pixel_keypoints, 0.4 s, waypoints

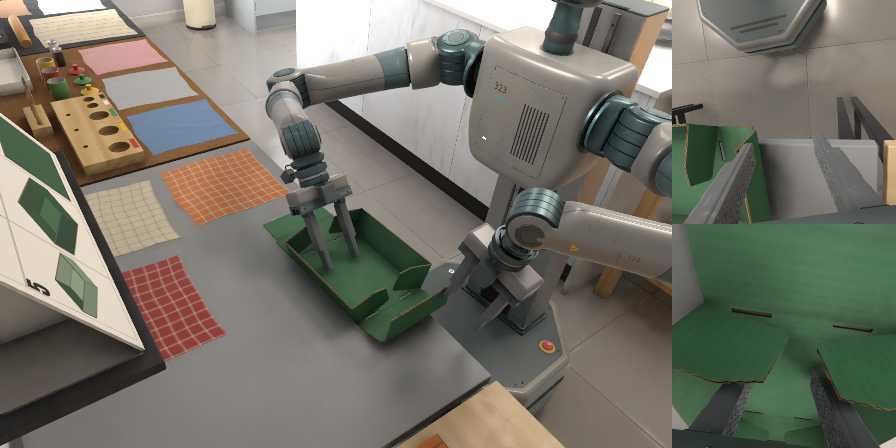R 10 71 1094, 32 93 17, 80 -36 49, 60. L 234 150 936, -19 61 77, 58 71 -41, 65. Base. Camera 1549, 4 -77 -64

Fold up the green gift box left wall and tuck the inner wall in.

R486475504488566505519542507 L641534510631618507598562510 B500500500
